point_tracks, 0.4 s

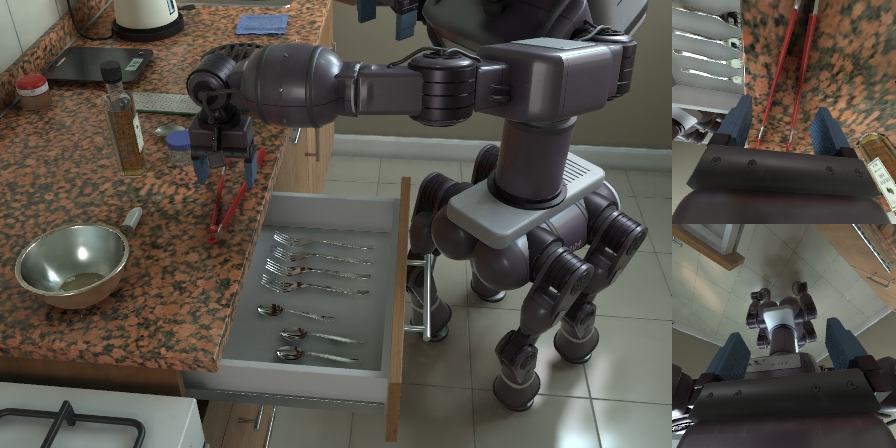R 92 -372 1302, 1 78 62, -63 -48 61, 94. L -186 -85 1200, 2 78 62, -99 -5 9, 72. Camera 880, -1 -78 -62
0: (386.8, -44.3, 1.227)
1: (405.8, 31.4, 1.267)
2: (364.6, 12.5, 1.337)
10: (217.5, 111.1, 1.126)
11: (199.6, 171.9, 1.205)
12: (252.5, 174.4, 1.196)

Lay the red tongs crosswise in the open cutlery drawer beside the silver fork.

0: (387.0, -44.6, 1.227)
1: (406.0, 31.1, 1.267)
2: (364.7, 12.3, 1.337)
10: (219.3, 128.4, 1.146)
11: (201.4, 187.0, 1.225)
12: (253.4, 189.7, 1.216)
